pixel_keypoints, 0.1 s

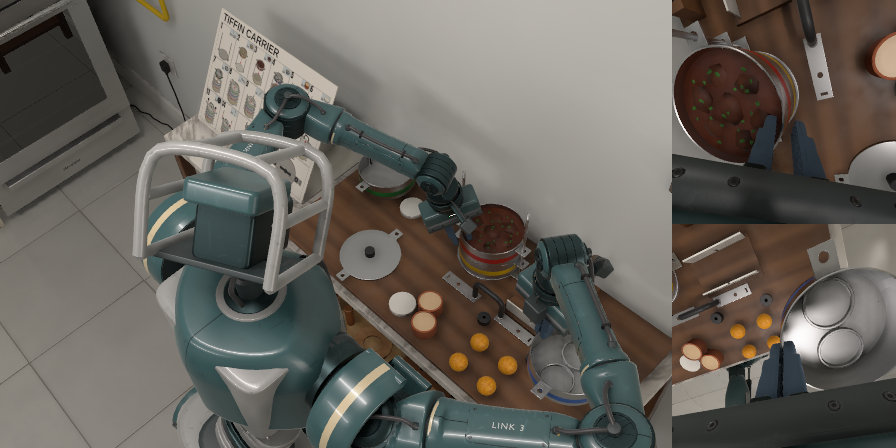R 348 175 1292, 9 61 79, 55 63 -55, 2. L 254 24 1572, 34 55 76, -92 36 15, 18. Base. Camera 1378, -10 -61 -78

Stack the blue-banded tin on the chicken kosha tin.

R718565466705622468712633469 L609460495614517495632507495
